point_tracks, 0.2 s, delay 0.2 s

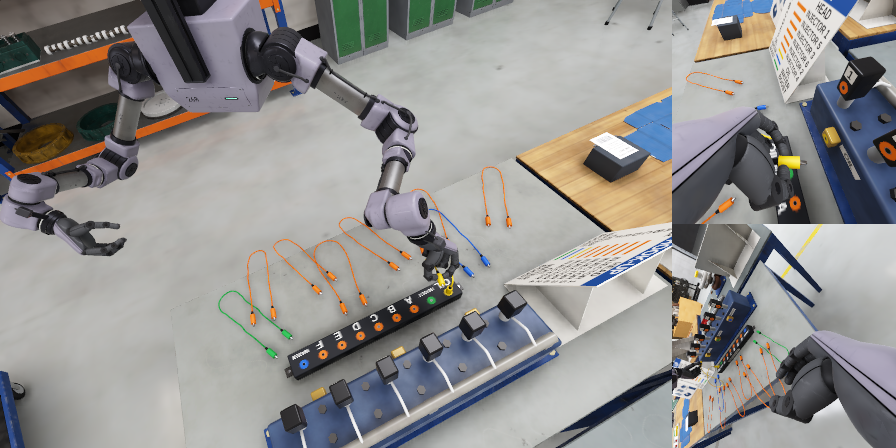R -586 28 863, 95 -22 23, 19 97 12, 24, tips 15 27 125, 22 66 126, 5 66 125, -13 67 122, -32 68 110. L 252 135 788, 3 93 37, -84 22 -49, 2, tips 13 -33 109, 22 -55 110, 5 -45 62, -12 -43 56, -28 -40 50. Base. Camera 893, -13 -60 -79
0: (63.8, 243.7, 0.835)
1: (113.0, 225.3, 0.860)
2: (117.5, 241.3, 0.865)
3: (0.015, 0.027, 0.125)
4: (0.022, 0.066, 0.126)
5: (0.005, 0.066, 0.125)
6: (-0.013, 0.067, 0.122)
7: (-0.032, 0.068, 0.110)
10: (443.2, 233.1, 0.743)
11: (435.2, 279.6, 0.782)
12: (441.4, 276.9, 0.793)
13: (0.013, -0.033, 0.109)
14: (0.022, -0.055, 0.110)
15: (0.005, -0.045, 0.062)
16: (-0.012, -0.043, 0.056)
17: (-0.028, -0.040, 0.050)
base: (0.000, 0.000, 0.000)

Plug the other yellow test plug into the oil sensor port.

0: (63.7, 243.6, 0.835)
1: (112.8, 225.1, 0.860)
2: (117.4, 241.3, 0.866)
5: (0.005, 0.067, 0.125)
6: (-0.013, 0.066, 0.122)
10: (461.0, 247.8, 0.773)
11: (452.2, 293.5, 0.804)
12: (455.2, 290.5, 0.818)
13: (0.016, -0.043, 0.104)
14: (0.021, -0.046, 0.104)
15: (0.005, -0.045, 0.063)
16: (-0.012, -0.044, 0.055)
17: (-0.027, -0.040, 0.051)
